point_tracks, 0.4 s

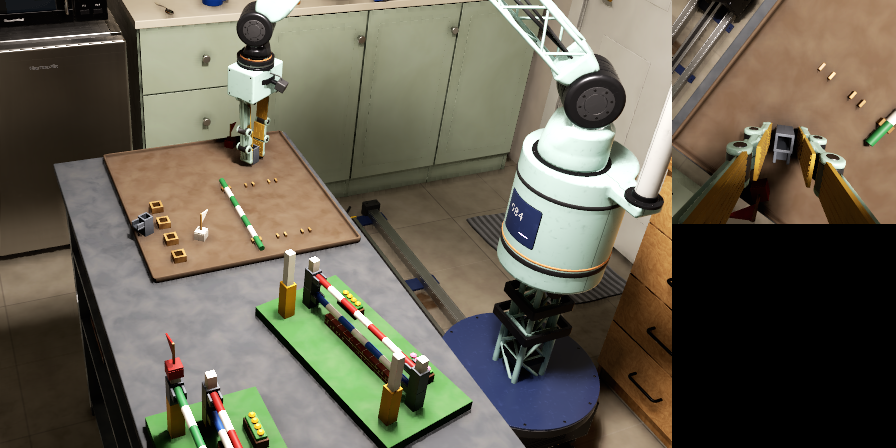R -213 -190 2115, -9 81 58, -54 45 -71, 38. Base. Camera 1122, 9 -81 -58
0: (253.2, 106.8, 2.046)
1: (258.7, 144.5, 2.136)
2: (244.8, 153.1, 2.094)
base: (0.000, 0.000, 0.000)

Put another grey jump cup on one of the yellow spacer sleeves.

0: (253.2, 106.8, 2.046)
1: (255.9, 146.3, 2.127)
2: (247.8, 151.3, 2.103)
